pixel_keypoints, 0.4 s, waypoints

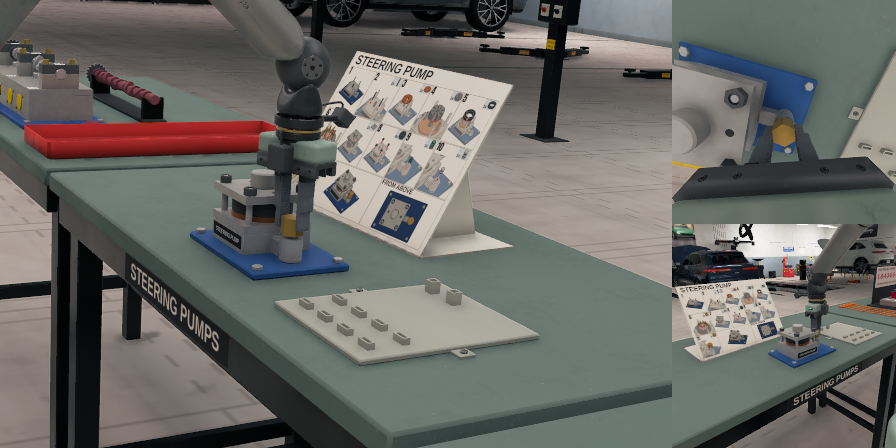R -63 -6 1573, -8 97 25, 76 22 -61, 29. Base. Camera 460, 7 -96 -25

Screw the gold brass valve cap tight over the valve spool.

R462370500457490496456495503 B500500500
